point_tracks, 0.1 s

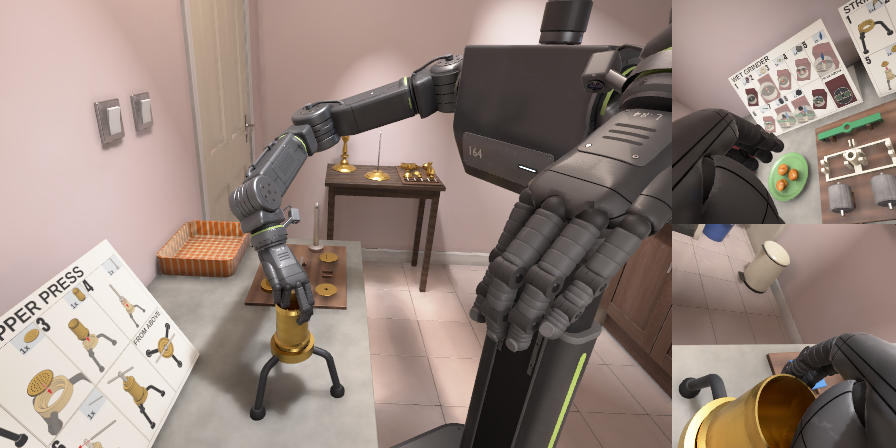R -77 148 698, -5 91 41, 64 34 -69, 52, tips 12 7 104, 20 72 106, 5 72 105, -8 34 48, -18 34 44. L 135 45 251, -4 92 40, 91 -14 40, 81, tips 13 10 103, 18 -89 104, 3 -90 105, -11 -90 102, -24 -88 86. Base. Camera 599, 4 -92 -40
0: (291.6, 246.6, 0.649)
1: (280.5, 297.1, 0.723)
2: (303.4, 317.1, 0.674)
3: (0.012, 0.007, 0.104)
4: (0.020, 0.072, 0.106)
5: (0.005, 0.072, 0.105)
6: (-0.008, 0.034, 0.048)
7: (-0.018, 0.034, 0.044)
10: (605.0, 96.3, 0.203)
11: (596.7, 277.7, 0.271)
12: (487.0, 311.2, 0.231)
13: (0.013, 0.010, 0.103)
14: (0.018, -0.089, 0.104)
15: (0.003, -0.090, 0.105)
16: (-0.011, -0.090, 0.102)
17: (-0.024, -0.088, 0.086)
base: (0.000, 0.000, 0.000)

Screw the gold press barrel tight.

0: (291.5, 246.8, 0.650)
1: (291.3, 297.4, 0.725)
2: (291.5, 317.0, 0.673)
3: (0.014, 0.021, 0.103)
4: (0.019, 0.066, 0.105)
5: (0.005, 0.065, 0.104)
6: (-0.008, 0.035, 0.048)
7: (-0.018, 0.034, 0.043)
10: (603.4, 95.8, 0.204)
11: (596.0, 277.1, 0.272)
12: (486.3, 310.5, 0.231)
